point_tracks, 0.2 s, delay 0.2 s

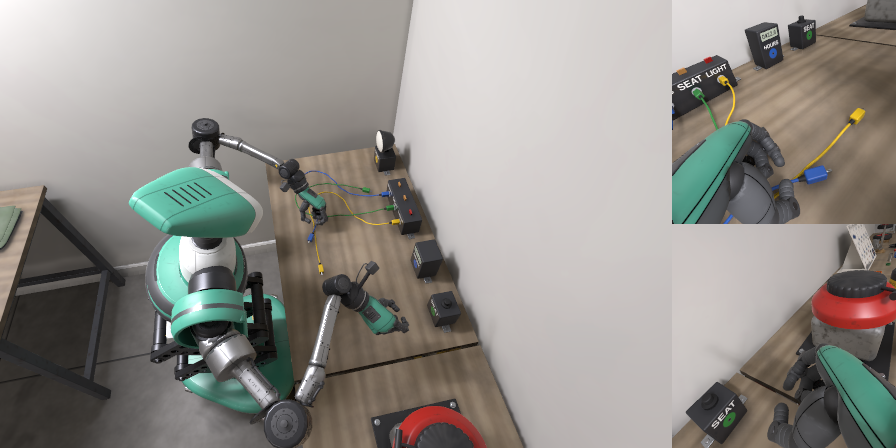R 182 252 1063, 64 15 76, 45 73 -52, 7, tips 18 31 106, 18 63 108, 6 44 74, -10 40 66, -22 39 60. L -84 3 1408, -10 87 48, -97 -18 14, 7, tips 17 -31 106, 18 -63 108, 6 -44 74, -10 -40 66, -22 -39 60. Base. Camera 1185, 0 -58 -81
0: (376.4, 315.3, 0.973)
1: (397.9, 309.6, 1.070)
2: (403.2, 318.0, 1.056)
3: (0.018, 0.031, 0.106)
4: (0.018, 0.063, 0.108)
5: (0.006, 0.044, 0.074)
6: (-0.010, 0.040, 0.066)
7: (-0.022, 0.039, 0.060)
10: (314.4, 194.0, 1.350)
11: (308.6, 223.0, 1.410)
12: (315.7, 224.4, 1.406)
13: (0.017, -0.031, 0.106)
14: (0.018, -0.063, 0.108)
15: (0.006, -0.044, 0.074)
16: (-0.010, -0.040, 0.066)
17: (-0.022, -0.039, 0.060)
base: (0.000, 0.000, 0.000)

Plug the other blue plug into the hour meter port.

0: (376.5, 315.3, 0.972)
1: (398.0, 309.6, 1.070)
2: (403.3, 318.0, 1.056)
3: (0.018, 0.031, 0.107)
7: (-0.021, 0.038, 0.059)
10: (315.4, 204.2, 1.364)
11: (308.4, 231.8, 1.426)
12: (315.4, 233.7, 1.421)
14: (0.017, -0.063, 0.108)
15: (0.006, -0.043, 0.075)
17: (-0.021, -0.039, 0.059)
